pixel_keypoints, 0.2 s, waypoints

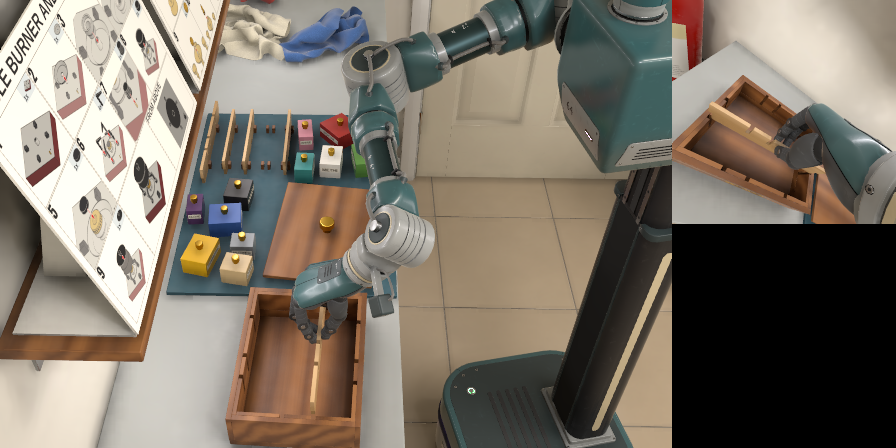R -25 161 1171, -2 72 69, -100 -7 4, 0, tips 15 39 124, 24 54 126, 5 55 125, -10 40 59, -19 37 58. Base. Camera 1043, 0 -72 -70

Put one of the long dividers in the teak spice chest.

R484582503488663503478661503t503523490i497486494m500489494r500500500l501500501 B500500500
